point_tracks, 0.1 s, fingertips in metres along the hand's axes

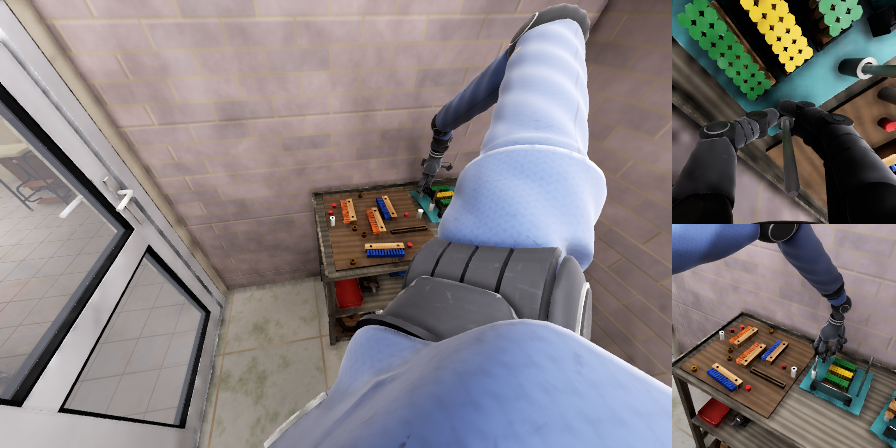R 444 -176 1134, -4 73 68, -50 58 -65, 5, tips 0 -18 175, 15 2 176, -15 17 177. Base. Head -46 44. Camera 735, 0 -71 -71
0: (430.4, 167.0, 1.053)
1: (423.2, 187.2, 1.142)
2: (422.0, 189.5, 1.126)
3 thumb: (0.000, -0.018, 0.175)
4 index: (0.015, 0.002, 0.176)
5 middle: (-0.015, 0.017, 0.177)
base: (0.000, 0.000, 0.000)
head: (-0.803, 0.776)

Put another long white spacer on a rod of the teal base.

0: (430.4, 167.0, 1.052)
1: (423.2, 187.4, 1.141)
2: (422.2, 189.3, 1.128)
3 thumb: (0.000, -0.014, 0.174)
5 middle: (-0.015, 0.012, 0.175)
